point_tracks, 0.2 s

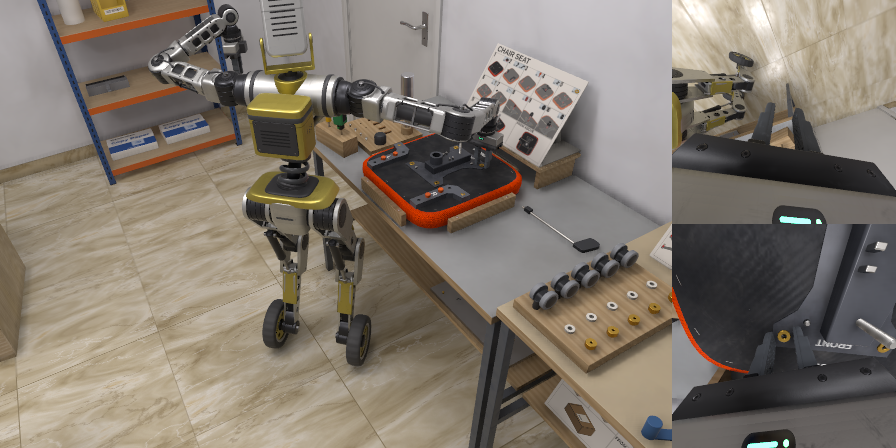R 503 -211 1883, 8 78 62, -74 -37 56, 26. L -361 -564 2030, 7 78 62, 13 -63 77, 26. Base. Camera 1127, -7 -78 -62
0: (484.4, 131.0, 1.809)
1: (487.1, 163.9, 1.871)
2: (475.3, 159.8, 1.896)
10: (231.8, 39.1, 1.955)
11: (239.5, 68.6, 2.047)
12: (236.2, 73.7, 2.012)
base: (0.000, 0.000, 0.000)

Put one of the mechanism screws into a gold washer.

0: (484.3, 127.1, 1.799)
1: (487.0, 160.3, 1.861)
2: (475.1, 156.2, 1.887)
